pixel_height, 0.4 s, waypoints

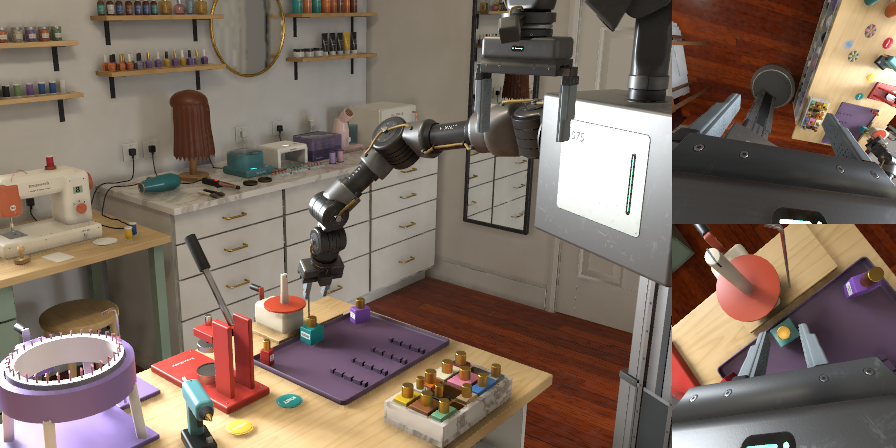R -61 732 1826, -18 87 45, 92 0 38, 40. L 253 157 989, 0 100 0, -74 0 68, 110. Base. Camera 881, 0 28 96, 100 1 0

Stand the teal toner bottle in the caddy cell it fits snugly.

R311306104501499501500 L521127724 B500500500
